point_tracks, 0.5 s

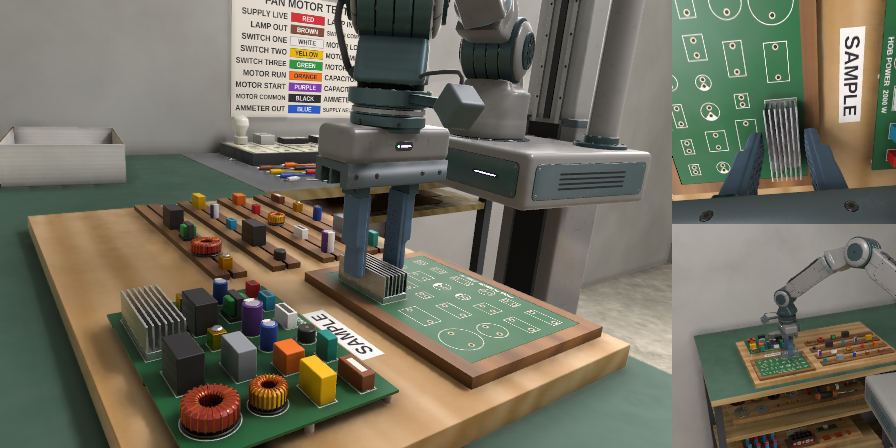R 36 32 477, -7 96 27, -82 10 -56, 34. Camera 216, 6 -96 -26
0: (386.0, 125.4, 0.445)
1: (396.3, 253.9, 0.493)
2: (349.7, 262.1, 0.462)

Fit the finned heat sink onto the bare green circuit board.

0: (385.8, 117.5, 0.443)
1: (385.0, 249.0, 0.484)
2: (362.0, 252.8, 0.469)
